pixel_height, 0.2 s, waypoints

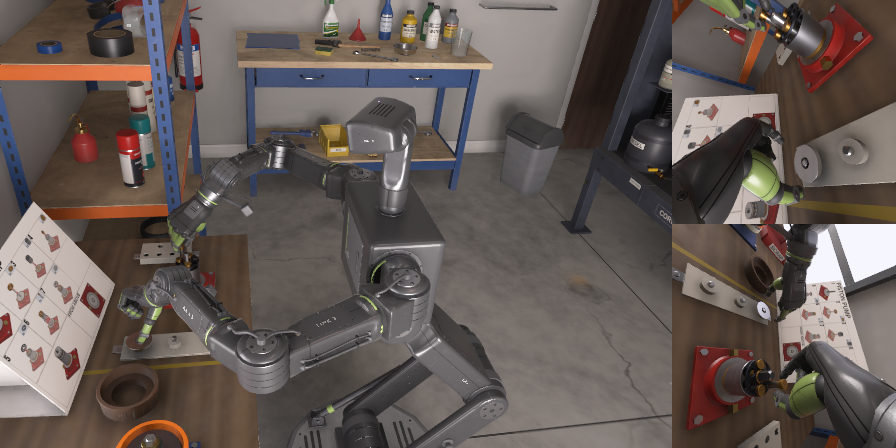R -347 853 1179, -35 92 18, -51 -3 -86, 8, tips 14 32 123, 16 64 125, 7 45 63, -10 43 56, -22 42 51. L -406 926 955, -38 90 -22, 49 0 -87, 47, tips 15 -5 125, 15 -89 126, 6 -44 75, -10 -40 66, -22 -39 60. Base. Camera 992, 3 54 84, 100 -6 0

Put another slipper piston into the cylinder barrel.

R181239158500500498503t501497501i499501500m500499506r500498507l501498506 L136326066500500500501t500500500i500500500m500500500r500500500l500500500
